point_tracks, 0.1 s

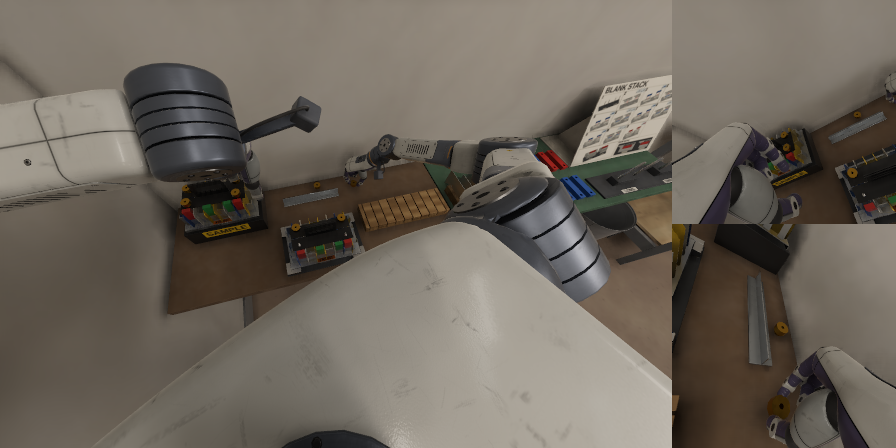R 69 -165 890, -2 47 88, -96 -26 11, 11, tips 15 28 124, 16 63 125, 7 44 67, -10 40 60, -21 39 54. L -144 -70 400, 0 48 88, 41 80 -44, 15, tips 15 -26 124, 15 -68 126, 7 -44 74, -10 -40 66, -22 -39 59. Base. Head -38 61. Camera 734, 0 -49 -87
0: (355.6, 159.7, 0.784)
1: (356.2, 182.4, 0.888)
2: (348.7, 180.6, 0.892)
3: (0.015, 0.028, 0.124)
4: (0.016, 0.063, 0.125)
5: (0.007, 0.044, 0.067)
6: (-0.010, 0.040, 0.060)
7: (-0.021, 0.039, 0.054)
10: (225.5, 126.2, 0.295)
11: (256.6, 191.4, 0.392)
12: (251.7, 177.0, 0.408)
13: (0.015, -0.026, 0.124)
14: (0.015, -0.068, 0.126)
15: (0.007, -0.044, 0.074)
16: (-0.010, -0.040, 0.066)
17: (-0.022, -0.039, 0.059)
base: (0.000, 0.000, 0.000)
head: (-0.657, 1.064)

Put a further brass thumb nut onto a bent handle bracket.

0: (356.7, 149.1, 0.742)
1: (355.9, 173.9, 0.847)
2: (350.7, 172.7, 0.849)
3: (0.016, 0.039, 0.121)
4: (0.017, 0.052, 0.122)
5: (0.007, 0.044, 0.066)
6: (-0.010, 0.041, 0.058)
7: (-0.021, 0.039, 0.053)
10: (225.4, 126.3, 0.294)
11: (256.6, 191.5, 0.392)
12: (251.7, 177.1, 0.407)
14: (0.015, -0.067, 0.125)
15: (0.006, -0.043, 0.074)
17: (-0.021, -0.039, 0.059)
